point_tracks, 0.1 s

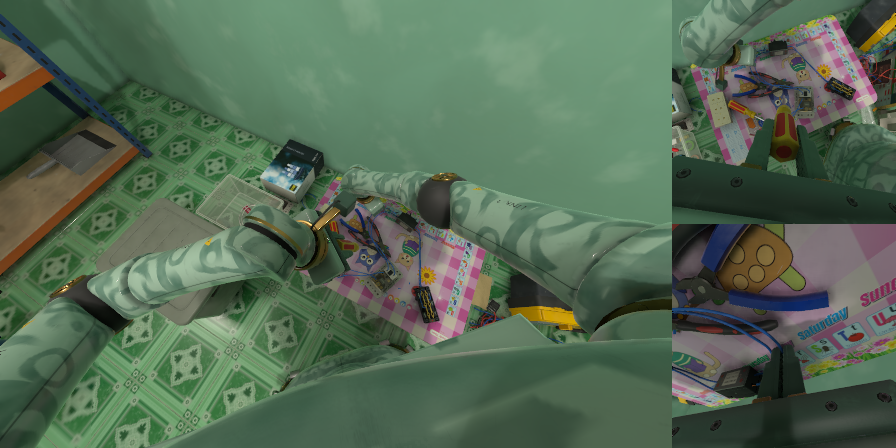R 145 -50 808, 41 34 84, -48 -70 52, 2. L 13 45 443, 43 11 90, 44 84 -31, 25. Camera 1012, 0 -40 -92
0: (365.1, 194.3, 0.706)
1: (376.8, 211.2, 0.802)
2: (373.4, 207.2, 0.813)
10: (309.2, 244.5, 0.335)
11: (346.6, 256.0, 0.436)
12: (336.2, 236.1, 0.450)

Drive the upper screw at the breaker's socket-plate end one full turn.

0: (366.1, 191.8, 0.702)
1: (376.6, 210.1, 0.798)
2: (373.4, 206.4, 0.808)
10: (309.2, 244.5, 0.335)
11: (345.5, 253.8, 0.437)
12: (337.3, 238.1, 0.448)
